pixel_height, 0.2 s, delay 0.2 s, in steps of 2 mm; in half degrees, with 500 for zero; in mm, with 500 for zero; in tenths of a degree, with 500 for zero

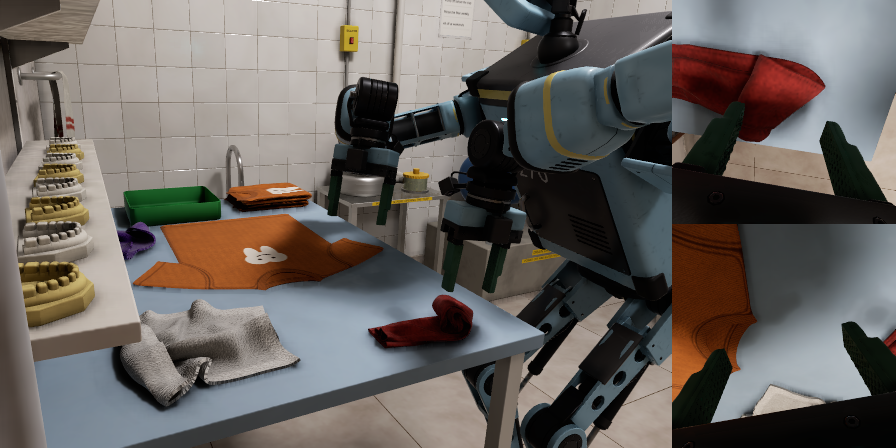R 45 242 890, -13 97 -21, 86 0 -51, 90. L 212 298 713, -13 99 -5, 94 14 31, 62. Base. Camera 1129, 1 28 96, 100 -3 0

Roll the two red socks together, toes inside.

R356213444 L469299402497500511500
